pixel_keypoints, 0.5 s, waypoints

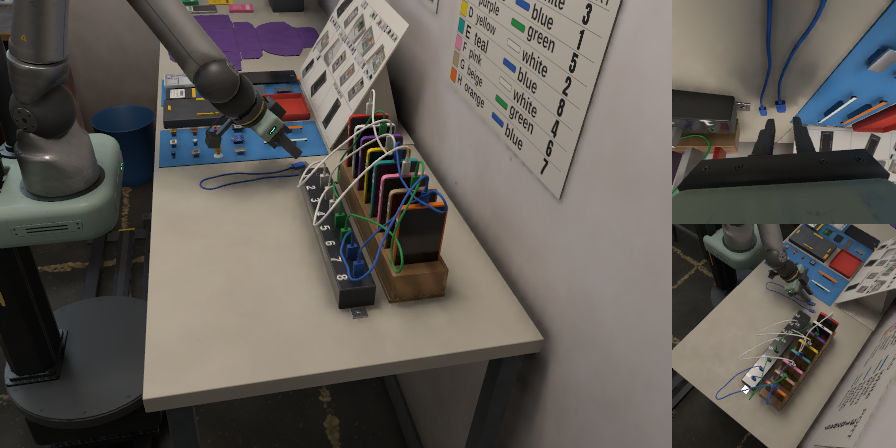R -90 -152 1181, 51 43 74, -54 -51 67, 25. Base. Camera 621, 4 -81 -59

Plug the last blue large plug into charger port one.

R424356521465411520454396519 B500500500
